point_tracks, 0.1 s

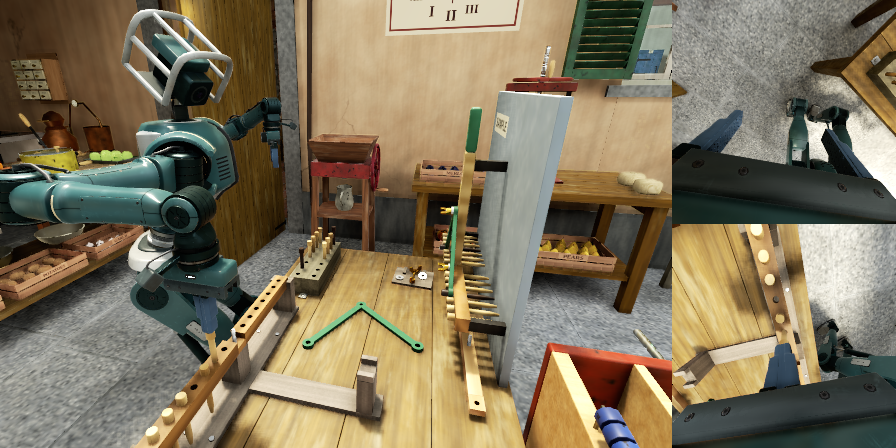R -218 172 599, 1 93 37, -96 -9 25, 0. L -244 -249 1386, 0 93 37, 23 36 -91, 110. Base. Camera 571, -1 -93 -37
0: (197.7, 260.9, 0.555)
1: (213.5, 323.9, 0.597)
2: (203.3, 322.0, 0.602)
10: (271.5, 129.3, 1.342)
11: (274.8, 163.7, 1.327)
12: (272.5, 157.4, 1.445)
base: (0.000, 0.000, 0.000)

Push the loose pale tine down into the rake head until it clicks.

0: (200.3, 276.2, 0.565)
1: (215.7, 337.0, 0.607)
2: (205.6, 335.1, 0.612)
10: (271.5, 129.3, 1.342)
11: (274.9, 163.7, 1.327)
12: (272.6, 157.3, 1.445)
